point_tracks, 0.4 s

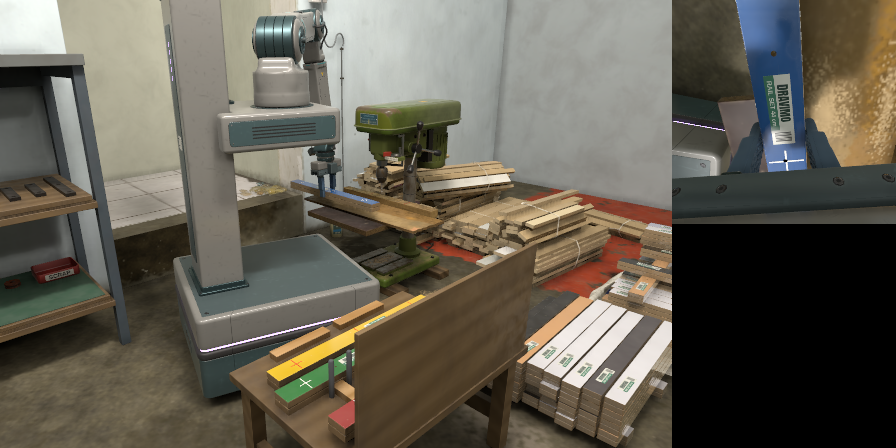R -30 -116 1806, 5 95 30, 74 -24 63, 40. Base. Camera 831, -1 -94 -33
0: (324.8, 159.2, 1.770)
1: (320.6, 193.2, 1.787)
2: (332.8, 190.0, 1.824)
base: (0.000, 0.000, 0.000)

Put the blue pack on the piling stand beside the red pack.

0: (325.0, 159.1, 1.741)
1: (321.8, 193.4, 1.761)
2: (332.1, 190.7, 1.792)
